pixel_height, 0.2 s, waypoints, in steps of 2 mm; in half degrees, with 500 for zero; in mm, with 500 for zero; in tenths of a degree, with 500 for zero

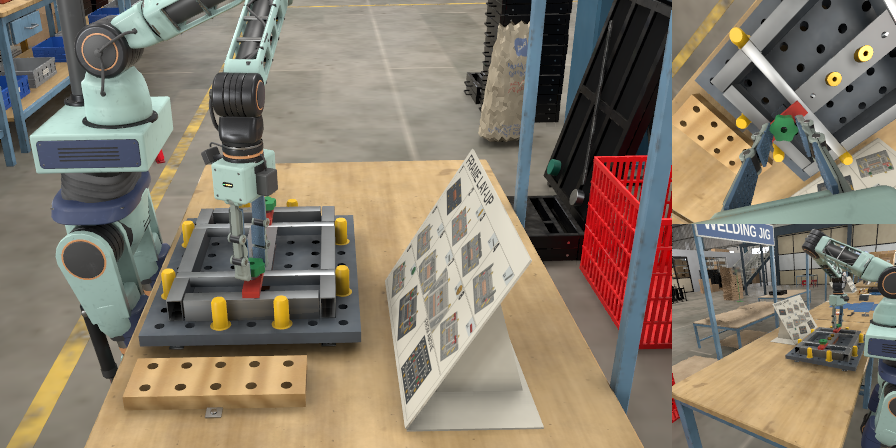R -150 576 1108, 0 100 0, 45 0 89, 41. Base. Camera 1523, -1 42 91, 100 2 0

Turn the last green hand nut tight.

R250261472500522500492 B500500500
